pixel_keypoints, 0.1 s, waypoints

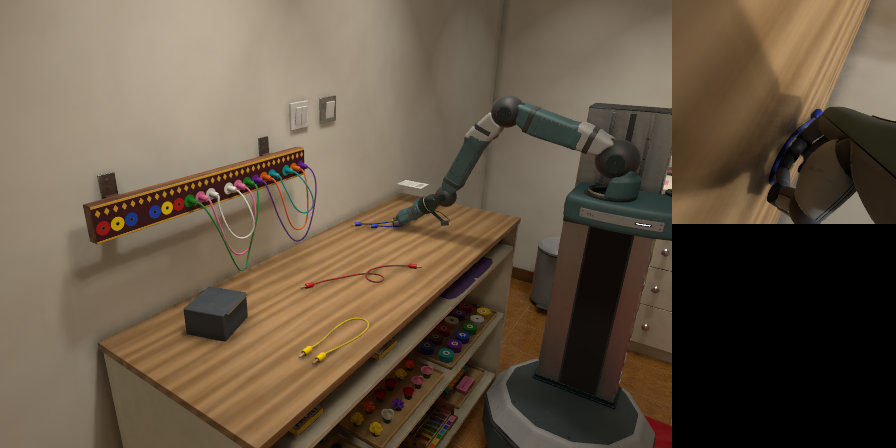R 250 -7 1920, -17 23 96, -94 26 -23, 0, tips 17 39 106, 19 50 108, 7 44 66. Base. Camera 1506, 0 -93 -37

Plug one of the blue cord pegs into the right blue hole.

R582485497573496497569498498t501504498i501496498m500501500 B500500500
